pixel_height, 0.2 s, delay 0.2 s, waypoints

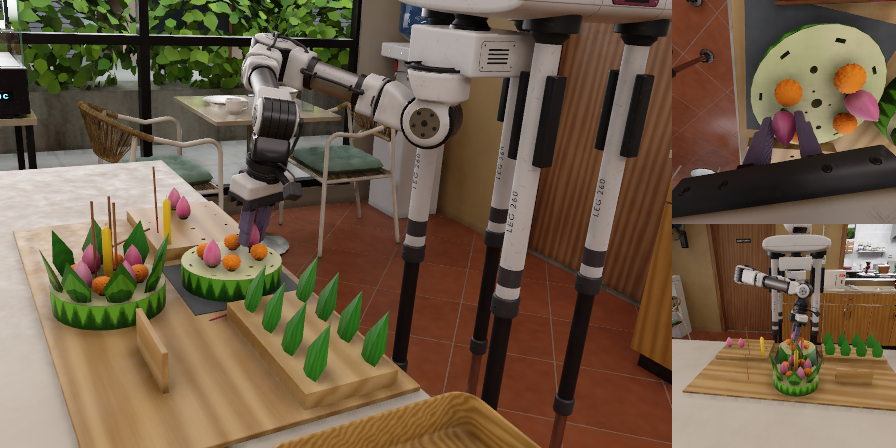R -122 434 1114, -17 98 13, -61 0 -79, 27. Base. Camera 517, 2 34 94, 100 -6 0

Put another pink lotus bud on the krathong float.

R251241071500500500510 B500500500
